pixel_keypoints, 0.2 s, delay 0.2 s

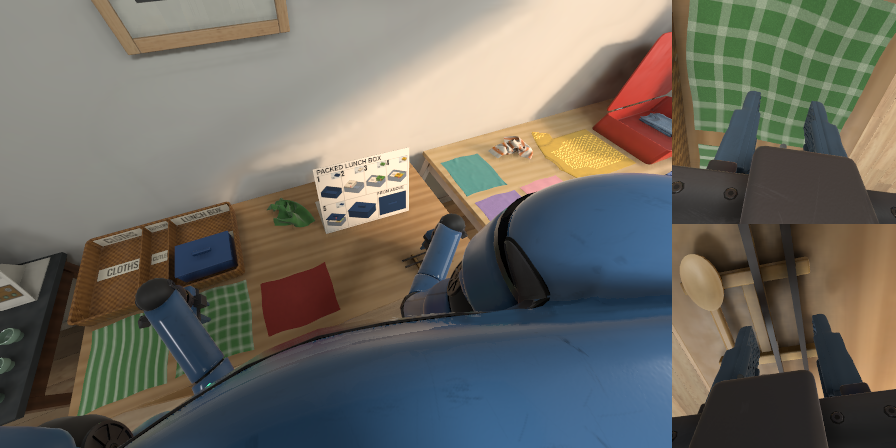R 381 119 926, 0 52 85, -36 -79 49, 47. L -422 283 716, 0 53 85, 36 79 -49, 39. Base. Camera 1661, 0 -52 -85

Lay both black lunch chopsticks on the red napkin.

R600525518593555516584534515 L346618500 B500500500
